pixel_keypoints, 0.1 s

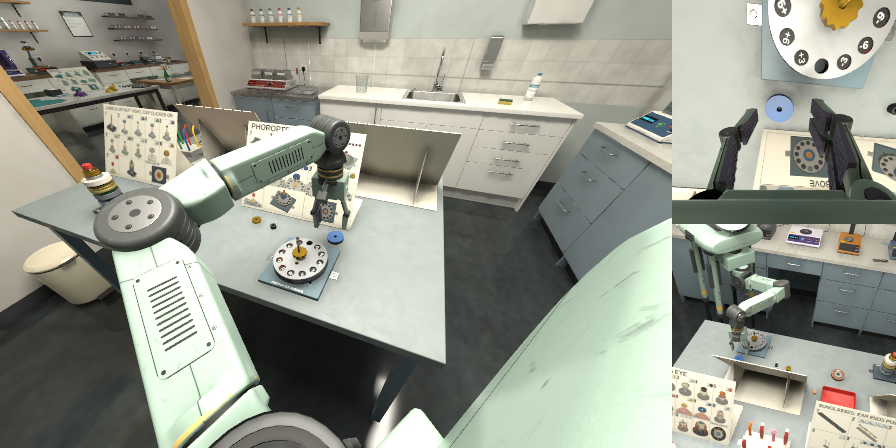R -14 -8 645, 0 77 64, -97 -16 19, 66. Base. Head -34 40. Camera 493, 0 -76 -64

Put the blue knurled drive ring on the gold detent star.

R499453549512507541485499547 B500500500
